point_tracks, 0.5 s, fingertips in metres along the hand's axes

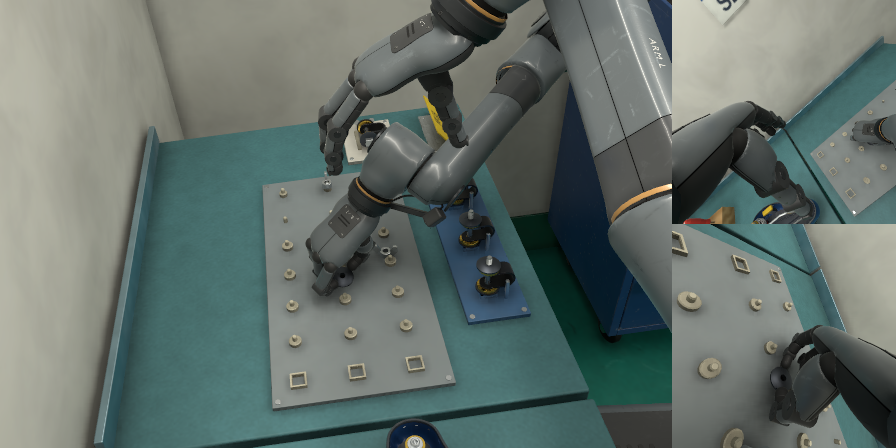R 6 79 1039, -3 56 83, -79 50 -36, 15, tips 17 24 108, 26 67 110, 6 44 69, -13 40 61. L 59 -82 664, 9 74 66, 100 -6 -7, 96, tips 17 13 122, 29 -106 123, 6 -107 125, -18 -107 121. Camera 753, -8 -74 -66
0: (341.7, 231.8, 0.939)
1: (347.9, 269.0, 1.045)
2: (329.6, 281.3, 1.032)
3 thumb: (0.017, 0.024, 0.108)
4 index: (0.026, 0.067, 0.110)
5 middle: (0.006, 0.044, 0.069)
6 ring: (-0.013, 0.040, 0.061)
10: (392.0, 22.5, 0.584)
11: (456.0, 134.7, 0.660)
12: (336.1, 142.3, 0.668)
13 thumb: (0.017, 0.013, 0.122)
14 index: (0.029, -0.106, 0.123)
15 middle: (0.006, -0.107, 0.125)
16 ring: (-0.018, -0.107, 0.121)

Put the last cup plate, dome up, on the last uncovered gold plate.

0: (347.1, 213.9, 0.930)
1: (348.5, 256.2, 1.033)
2: (338.3, 263.6, 1.025)
3 thumb: (0.018, 0.027, 0.107)
4 index: (0.025, 0.061, 0.108)
5 middle: (0.006, 0.044, 0.066)
6 ring: (-0.013, 0.041, 0.059)
10: (391.8, 22.6, 0.585)
11: (455.8, 134.8, 0.660)
12: (335.9, 142.4, 0.668)
